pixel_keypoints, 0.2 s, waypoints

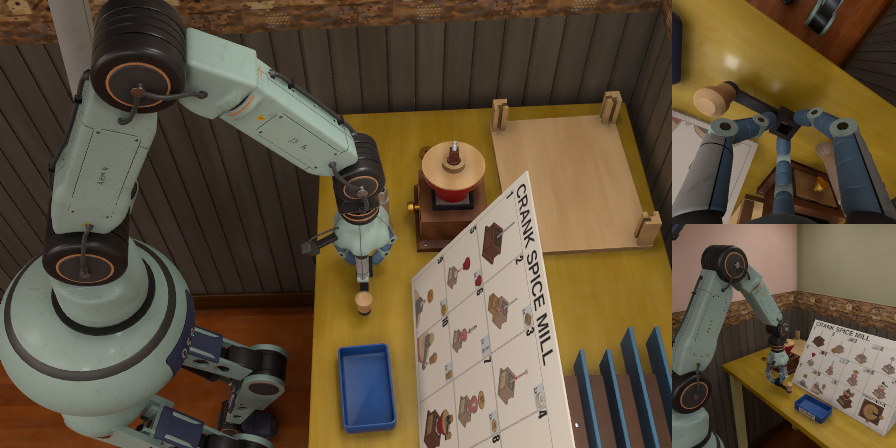R 47 66 1278, 8 58 81, 2 -82 58, 24, tips 0 -18 145, 19 10 146, -18 10 146. Base. Camera 1925, -8 -58 -81

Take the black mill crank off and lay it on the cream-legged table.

R523504511527576513527555506t500518490i472488484m528487483
